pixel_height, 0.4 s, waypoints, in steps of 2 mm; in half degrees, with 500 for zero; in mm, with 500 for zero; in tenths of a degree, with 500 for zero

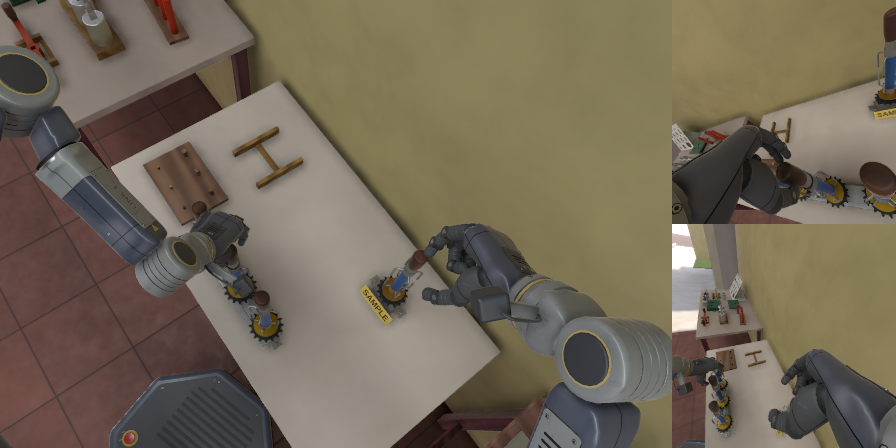R 176 555 174, -43 90 5, 12 0 99, 24, tips 15 20 124, 15 74 125, 7 43 74, -10 40 66, -22 39 60. L -110 884 305, 0 100 0, -40 0 -92, 38, tips 15 -20 124, 24 -73 126, 7 -73 125, -10 -40 66, -21 -39 60. Base. Camera 1946, 9 92 38, 99 -10 0

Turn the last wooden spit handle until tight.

R431270696500500500501t500500500i500499500m500500500r500500500l500500499 L229250531500500500486t500493500i500509500m500507500r500500500l501499500 B500500500
